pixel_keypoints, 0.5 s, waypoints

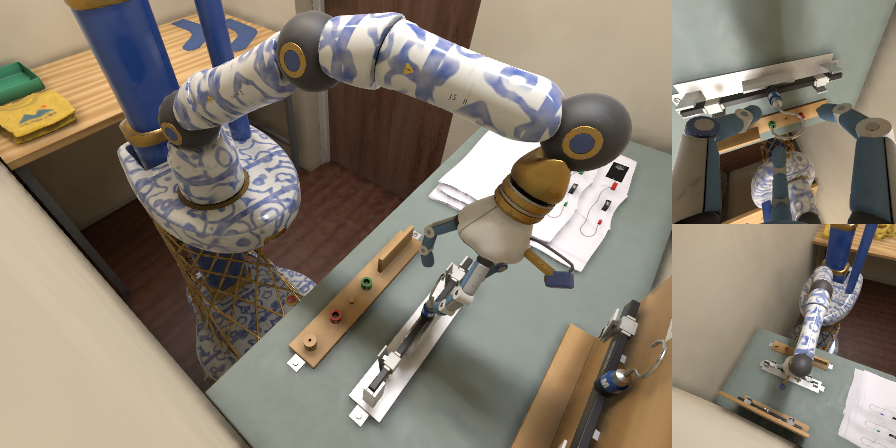R 159 82 522, -33 68 66, -92 -8 -38, 67, tips 0 -37 147, 40 28 146, -36 13 144. Base. Camera 613, -2 -66 -75

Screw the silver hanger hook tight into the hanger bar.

R630425412624522432573537451t500500500i493491501m504505502 B500500500
